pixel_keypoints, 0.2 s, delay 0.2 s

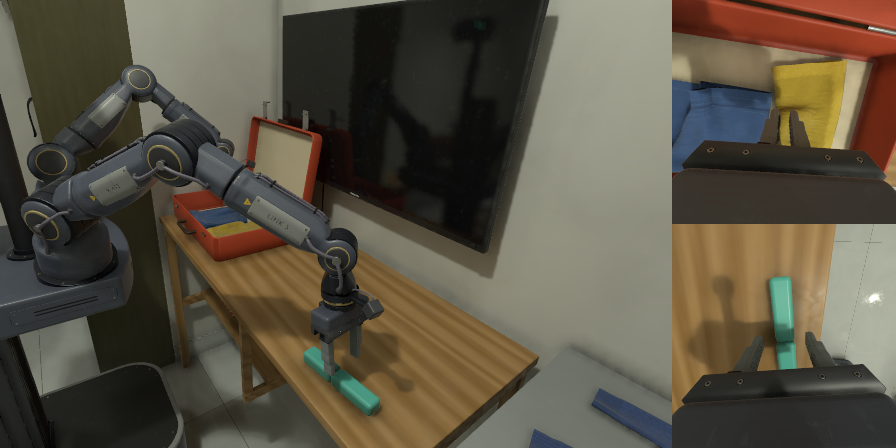R 13 260 712, 4 96 29, -71 23 -66, 61. L -348 -56 1360, 16 89 43, 62 24 -75, 15. Base. Camera 581, 6 -92 -39

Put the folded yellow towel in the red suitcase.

R504617500 L403446517414492521411489514 B500500500
